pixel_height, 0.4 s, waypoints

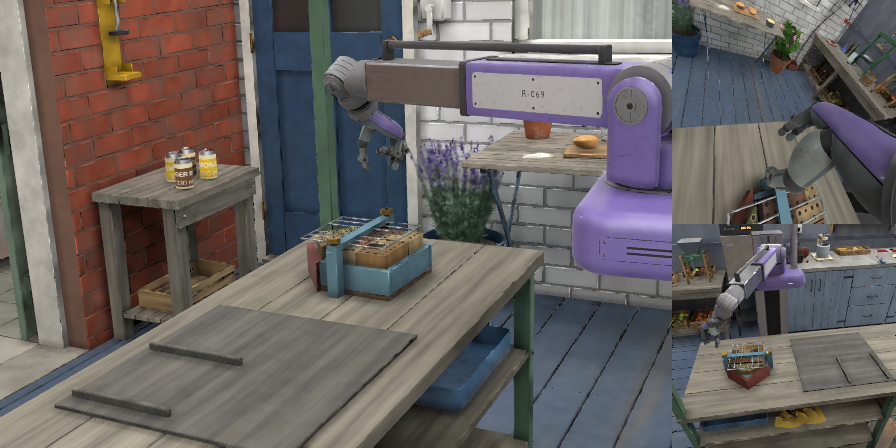R 74 462 2051, -13 98 14, 92 7 39, 50, tips 15 15 122, 24 80 123, 7 80 123, -9 31 79, -18 32 70. Base. Camera 674, -1 28 96, 100 5 0

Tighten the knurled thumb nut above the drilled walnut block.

R371153231516468503500t500500500i500500500m500500500r500500499l500500500 B500500500
